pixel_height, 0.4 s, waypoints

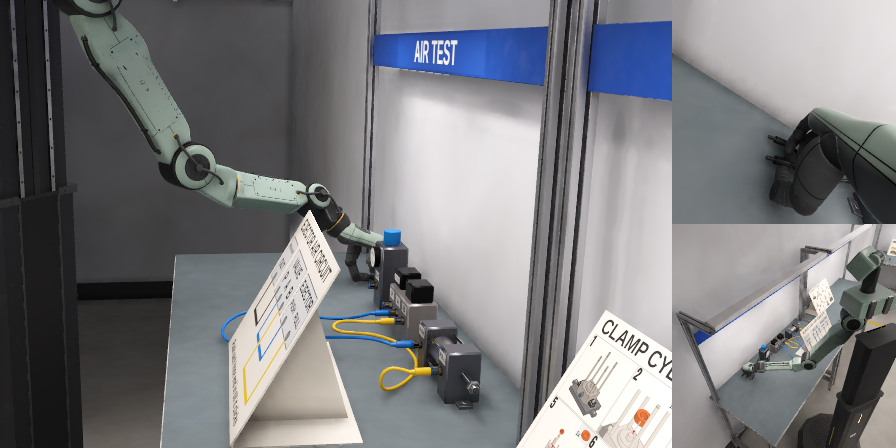R 112 565 1968, 17 98 3, 98 -17 5, 11, tips 22 35 128, 23 78 131, 8 53 89, -13 48 80. Base. Camera 565, 1 21 98, 100 -3 0

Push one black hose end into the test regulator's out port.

R374281000500500500494t501504501i501495500m500500500r500500500 B500500500
